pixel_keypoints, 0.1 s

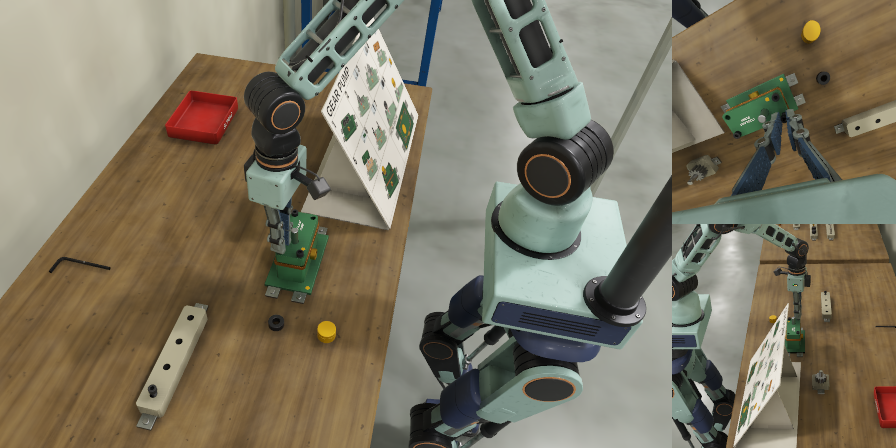R -97 26 954, -4 69 72, -35 66 -66, 10. Base. Camera 822, 3 -69 -72

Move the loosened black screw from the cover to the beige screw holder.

R442433483447505481441516489 B500500500
